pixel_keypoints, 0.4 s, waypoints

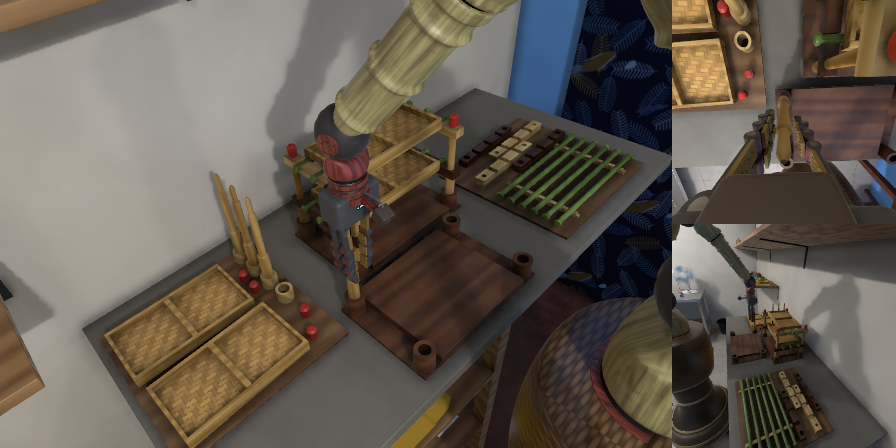R 37 70 901, 10 74 67, 74 -50 44, 29. Base. Camera 811, -10 -74 -67

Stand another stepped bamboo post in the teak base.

R515501452508591454531564459 B500500500
